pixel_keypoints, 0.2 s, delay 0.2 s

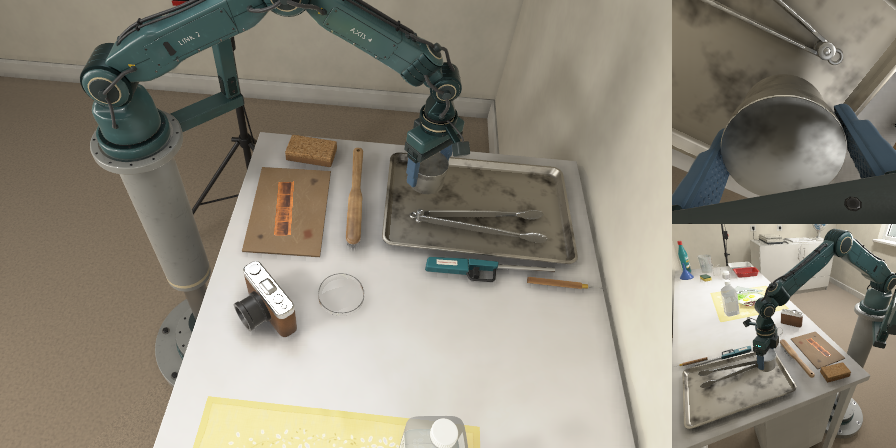R 191 -111 1105, 0 63 78, -80 47 -38, 78. Camera 883, 0 -63 -78

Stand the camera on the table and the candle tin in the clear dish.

R571397444579449446549477451
